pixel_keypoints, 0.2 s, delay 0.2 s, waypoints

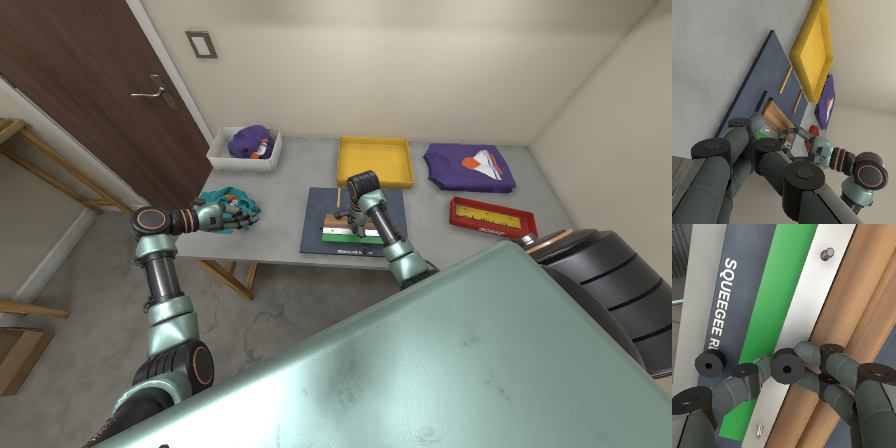R 73 21 809, 0 54 84, -31 -80 51, 15, tips 0 -16 145, 12 16 145, -12 16 146. L -253 -36 668, 69 -17 70, 40 -72 -57, 0, tips 0 -27 139, 12 -24 156, -12 -20 154. Base. Camera 1554, 0 -53 -85

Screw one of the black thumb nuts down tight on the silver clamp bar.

R521478502517510507519503497t500522489i500483493m500480491 L371490502416477500414484501t500493494i500506499m500505499 B500500500
